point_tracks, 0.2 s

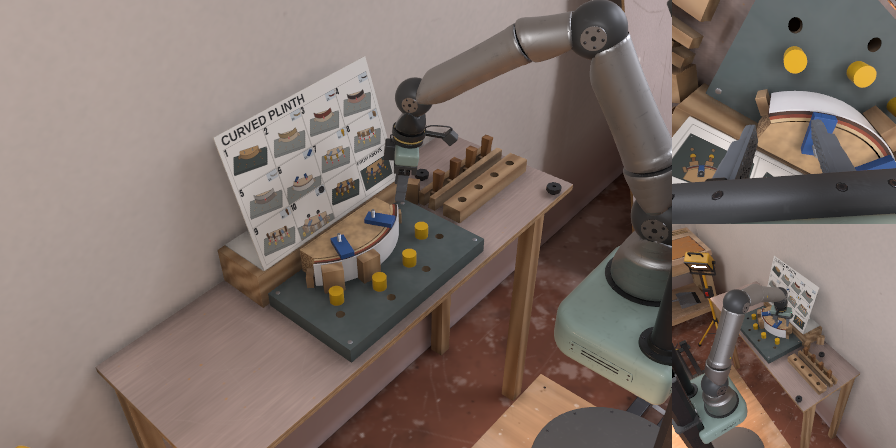R 139 -80 1604, -7 77 63, -6 63 -77, 53. Base. Camera 1958, -7 -78 -63
0: (406.5, 139.9, 1.528)
1: (399.0, 176.6, 1.632)
2: (399.2, 196.4, 1.576)
base: (0.000, 0.000, 0.000)

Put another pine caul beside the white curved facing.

0: (413.0, 129.2, 1.583)
1: (402.5, 166.4, 1.684)
2: (408.9, 184.8, 1.628)
